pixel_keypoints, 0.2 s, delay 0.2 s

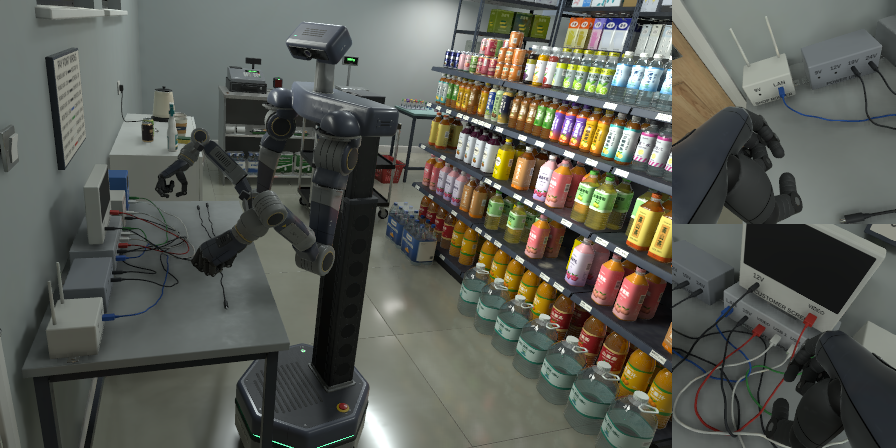R -564 -87 1665, 6 100 7, -88 9 -47, 10, tips 17 29 106, 17 65 108, 7 44 74, -10 40 66, -22 39 60. L -315 118 1235, -25 74 63, 88 -10 47, 9, tips 18 -30 106, 18 -64 108, 6 -44 74, -10 -40 66, -21 -40 59. Base. Camera 752, 10 -92 -37

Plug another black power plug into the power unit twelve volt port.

R334409501343460502331461499t500500500i500500500m500500500r500500500l500500500 L381516501384565502370568499t500501500i500500500m500500500r500500500l499500499 B483417359
